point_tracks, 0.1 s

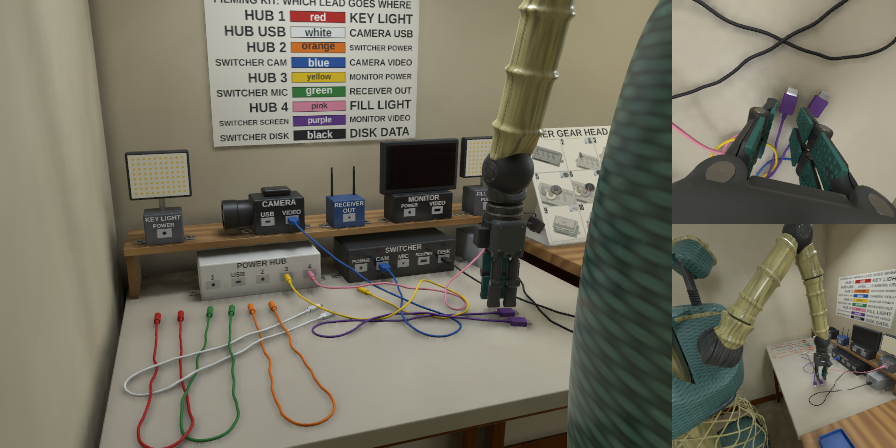R 301 129 992, 1 97 26, 5 26 -96, 28. Base. Camera 431, -1 -97 -26
0: (501.9, 230.1, 0.961)
1: (492.8, 287.4, 1.015)
2: (501.6, 297.3, 0.969)
base: (0.000, 0.000, 0.000)

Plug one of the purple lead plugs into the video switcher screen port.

0: (501.5, 241.6, 0.965)
1: (492.3, 297.9, 1.020)
2: (501.3, 308.4, 0.973)
